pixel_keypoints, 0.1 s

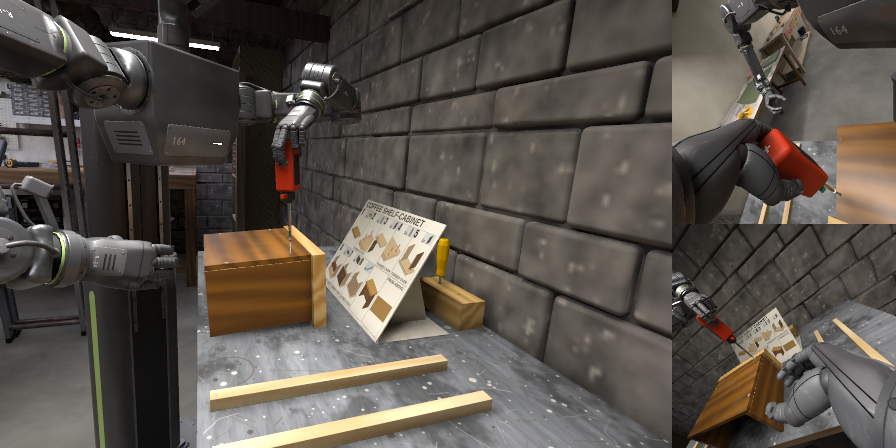R -276 40 556, -11 3 99, 98 17 11, 30, tips 12 18 104, 18 61 105, 3 61 106, -10 62 102, -23 63 92. L -99 -136 794, -5 97 22, 48 -18 86, 37, tips 13 -16 104, 20 -66 105, 6 -64 105, -9 -36 47, -18 -35 42. Base. Camera 406, 5 -98 -19

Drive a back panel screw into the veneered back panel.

R277545500t500500500i500501500m500501500r500500500l500500500 L454315501458402494447403510t503467488i499516497m499517495r500500500l500500500
